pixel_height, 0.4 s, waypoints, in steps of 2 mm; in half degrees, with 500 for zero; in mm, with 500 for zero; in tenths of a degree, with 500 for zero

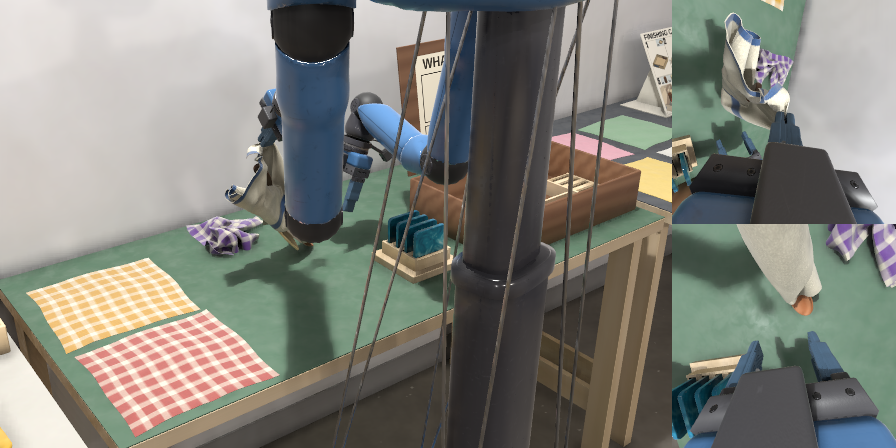R -2 759 1755, -30 93 -22, -59 0 81, 66. L -152 566 1642, -40 73 55, -43 -68 59, 2. Base. Camera 1678, 0 42 91, 100 1 0

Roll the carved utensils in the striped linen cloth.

R338200460 L269134560502500501501 B500500500
